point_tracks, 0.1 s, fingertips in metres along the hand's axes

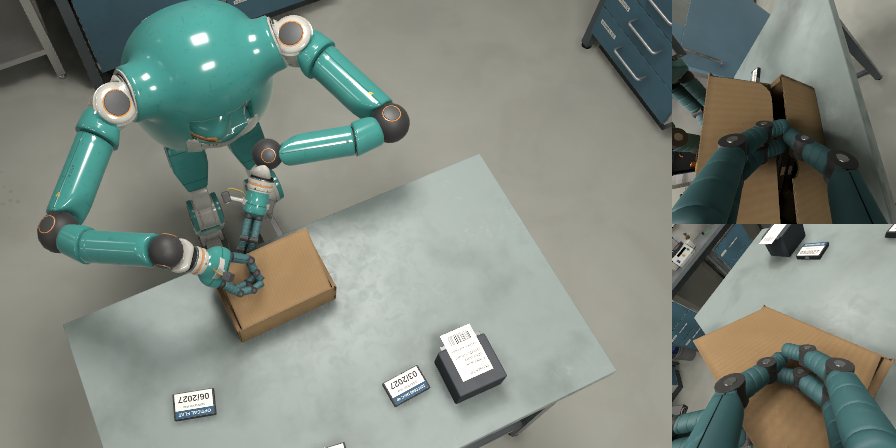R -179 125 1740, 73 29 62, -37 93 -1, 0, tips 0 -5 146, 12 6 146, -12 -5 136. L -215 63 1827, -25 96 14, -15 -18 97, 0, tips 0 8 145, 12 -2 146, -12 -4 143. Base. Camera 2620, 1 -44 -90
0: (211.0, 264.7, 1.666)
1: (257.0, 274.4, 1.740)
2: (253.7, 282.7, 1.740)
3 thumb: (0.000, -0.005, 0.146)
4 index: (0.012, 0.006, 0.146)
5 middle: (-0.012, -0.005, 0.136)
10: (255.3, 200.7, 1.809)
11: (243.4, 248.8, 1.836)
12: (243.7, 250.7, 1.817)
13 thumb: (0.000, 0.008, 0.145)
14 index: (0.012, -0.002, 0.146)
15 middle: (-0.012, -0.004, 0.143)
base: (0.000, 0.000, 0.000)

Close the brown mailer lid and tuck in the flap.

0: (211.0, 264.9, 1.666)
1: (257.0, 274.6, 1.740)
2: (253.8, 282.9, 1.740)
3 thumb: (0.000, -0.007, 0.146)
4 index: (0.012, 0.005, 0.145)
5 middle: (-0.012, 0.007, 0.144)
10: (255.6, 202.1, 1.815)
11: (243.7, 250.0, 1.843)
12: (244.0, 251.9, 1.823)
13 thumb: (0.000, 0.005, 0.143)
14 index: (0.012, 0.001, 0.145)
15 middle: (-0.012, -0.003, 0.144)
